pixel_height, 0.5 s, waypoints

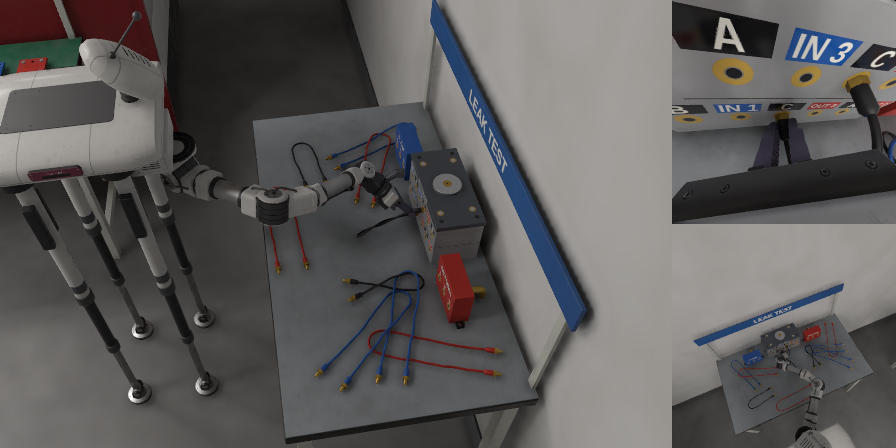R 223 1571 1373, 73 65 -20, 14 -42 -90, 14. Base. Camera 1621, -1 76 64, 100 2 0

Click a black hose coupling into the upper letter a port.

R409210054500500500515 B500500500
